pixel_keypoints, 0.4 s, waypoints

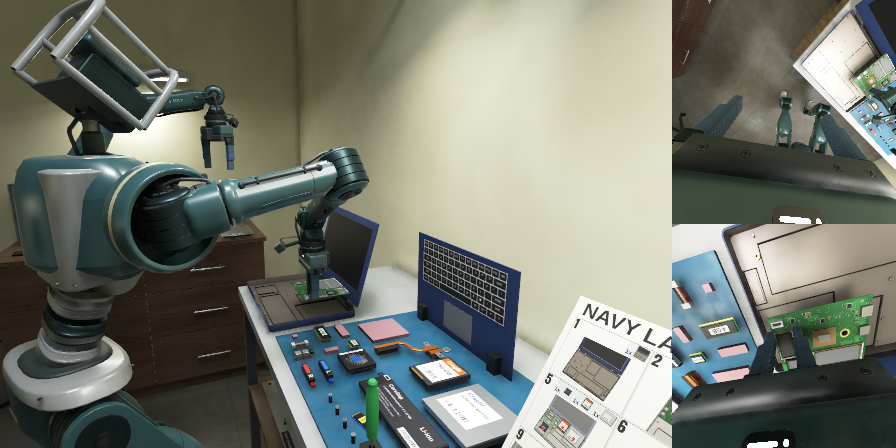R -63 187 1075, 0 98 22, -35 -20 91, 25. L -371 -187 1247, 1 98 21, 78 13 -62, 110. Base. Camera 490, -1 -98 -21

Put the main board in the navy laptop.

R475537500478603506475597494 L380353500 B536565498
